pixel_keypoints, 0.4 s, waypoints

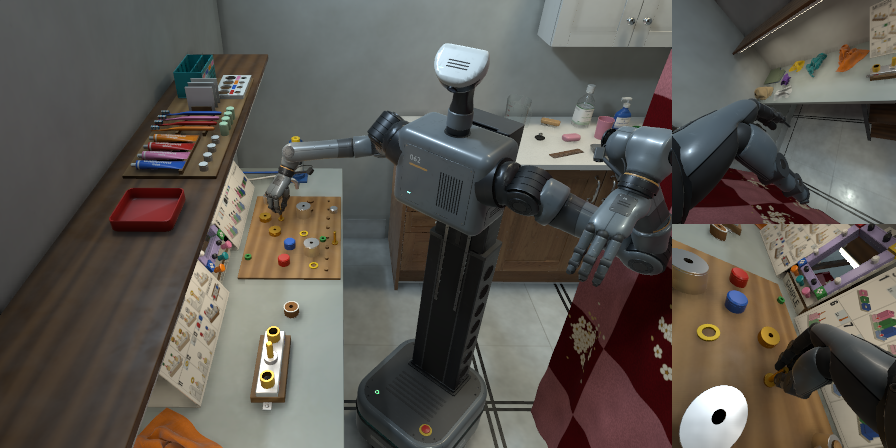R -213 -55 1918, 0 81 59, -64 46 -62, 1, tips 17 37 122, 24 56 124, 6 53 123, -13 40 62. L 485 61 947, 0 80 60, 69 -43 58, 96, tips 17 13 122, 29 -106 123, 6 -107 125, -18 -107 121. Base. Camera 1158, 0 -80 -60

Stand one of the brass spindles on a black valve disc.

R442436498445475497443477500t501505498i500495498m500500500r500500497 L773469500764526500740568500 B500500500
